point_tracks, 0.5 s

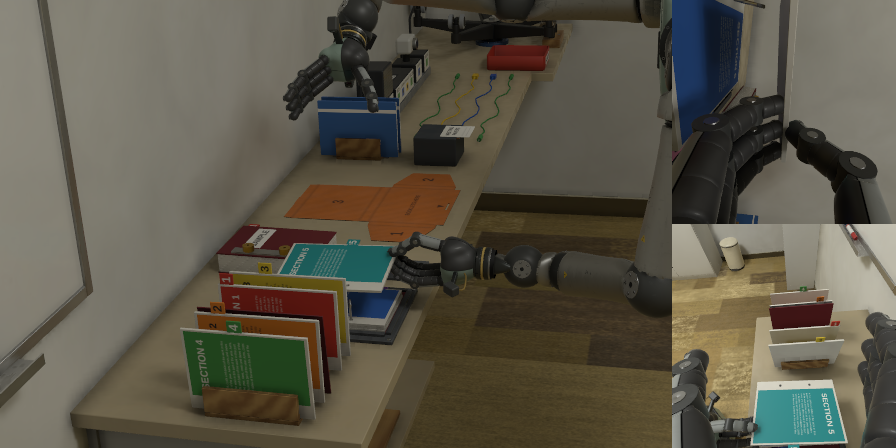R -7 -210 1966, -21 77 -60, -96 -4 28, 126, tips 0 -75 145, 23 74 147, 0 74 147, -23 74 147. L 114 61 2073, -96 -6 27, -8 -86 -50, 0, tips 0 10 145, 23 -7 146, 0 -7 146, -23 -6 146. Base. Camera 956, -6 -92 -38
0: (344.7, 56.4, 2.038)
1: (371.3, 103.6, 1.946)
2: (291.5, 102.6, 1.986)
3: (0.000, -0.075, 0.145)
4: (0.023, 0.074, 0.147)
5: (0.000, 0.074, 0.147)
6: (-0.023, 0.074, 0.147)
10: (460.8, 260.8, 2.040)
11: (396.2, 251.4, 2.068)
12: (396.8, 260.6, 2.078)
13: (0.000, 0.010, 0.145)
14: (0.023, -0.007, 0.146)
15: (0.000, -0.007, 0.146)
16: (-0.023, -0.006, 0.146)
base: (0.000, 0.000, 0.000)

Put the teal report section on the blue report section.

0: (344.7, 56.3, 2.038)
1: (371.3, 103.6, 1.946)
2: (291.5, 102.6, 1.986)
10: (461.1, 264.2, 2.046)
11: (396.6, 255.9, 2.074)
12: (397.4, 265.2, 2.084)
13: (0.000, -0.020, 0.126)
14: (0.023, 0.009, 0.139)
15: (0.000, 0.009, 0.139)
16: (-0.023, 0.010, 0.139)
